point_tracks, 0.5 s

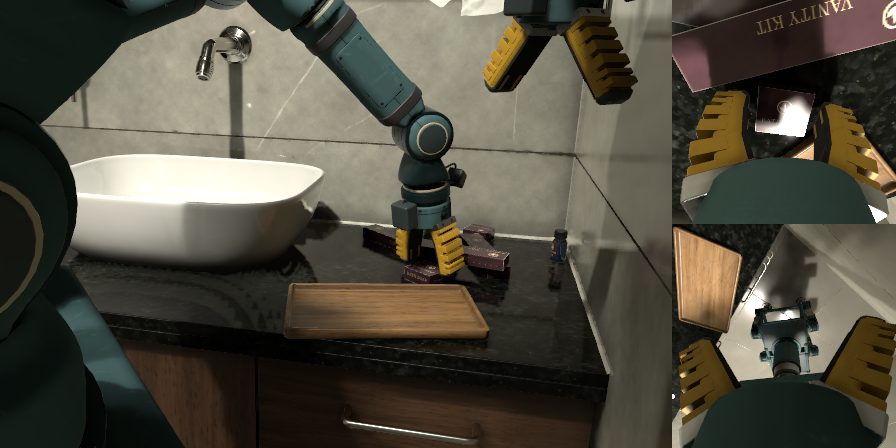R 198 -118 595, -2 96 28, 53 25 -81, 87. L 140 53 965, 11 91 39, 64 23 -73, 56. Camera 1154, 2 -96 -28
0: (565.5, -44.4, 0.561)
1: (507.0, 90.8, 0.638)
2: (600.0, 101.1, 0.551)
10: (424.1, 183.1, 0.918)
11: (448.1, 265.6, 0.937)
12: (410.2, 251.6, 0.993)

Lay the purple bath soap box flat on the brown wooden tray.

0: (565.6, -44.3, 0.561)
1: (507.1, 90.9, 0.638)
2: (600.1, 101.2, 0.552)
10: (424.5, 193.4, 0.924)
11: (438.2, 271.1, 0.958)
12: (420.4, 264.3, 0.984)
